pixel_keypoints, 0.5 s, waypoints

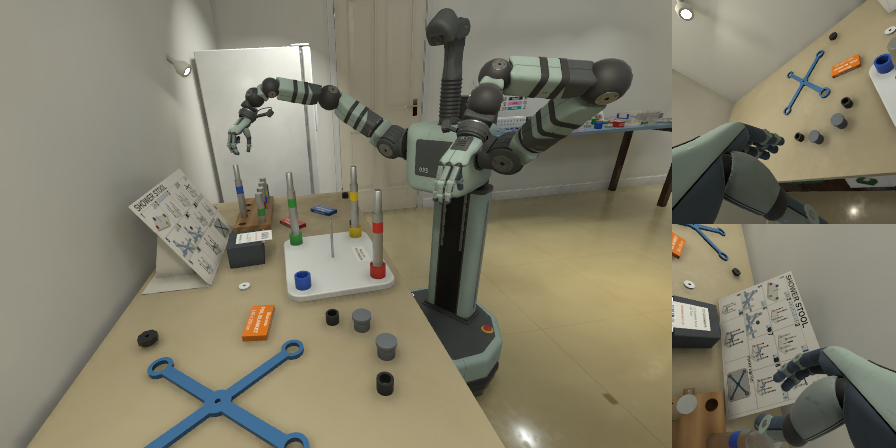R -345 -270 1194, 6 91 40, -68 33 -66, 36, tips 12 15 104, 20 64 106, 5 64 105, -9 34 55. L 247 -70 704, 5 92 40, 71 -31 63, 81, tips 13 10 103, 18 -89 104, 3 -89 105, -11 -90 102. Base. Camera 521, -5 -92 -40

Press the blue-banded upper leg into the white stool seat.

R390351543404397538389400544t500500500m500501500r500500500 L617366500623442500600460500 B500500500
